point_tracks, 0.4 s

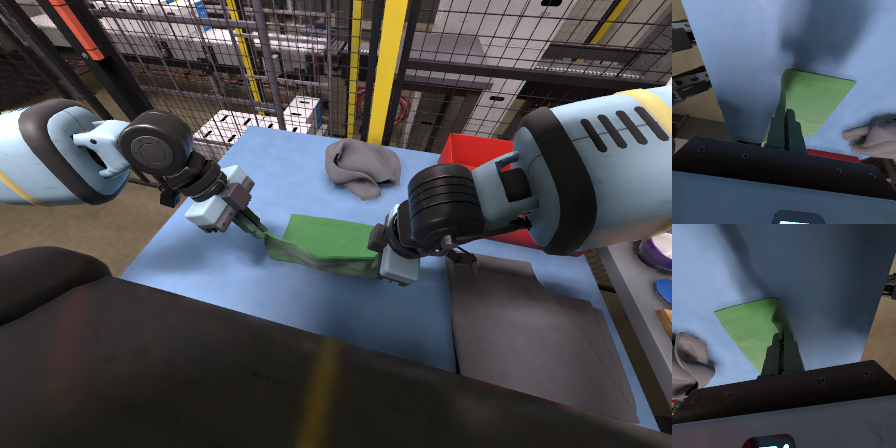R 82 74 427, -17 44 88, -25 85 -47, 3. L -154 14 448, 40 60 69, 24 -80 55, 2. Base. Head 14 54. Camera 499, 0 -58 -81
0: (405.8, 237.5, 0.321)
1: (378.8, 256.2, 0.432)
2: (376.8, 267.5, 0.422)
10: (210.8, 187.8, 0.365)
11: (260.4, 225.7, 0.454)
12: (255.7, 234.8, 0.442)
base: (0.000, 0.000, 0.000)
head: (0.251, 0.951)

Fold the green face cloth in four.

0: (409.8, 212.6, 0.349)
1: (381.5, 242.9, 0.453)
2: (380.3, 251.4, 0.442)
10: (224.9, 172.7, 0.390)
11: (267.4, 215.7, 0.473)
12: (263.1, 222.7, 0.461)
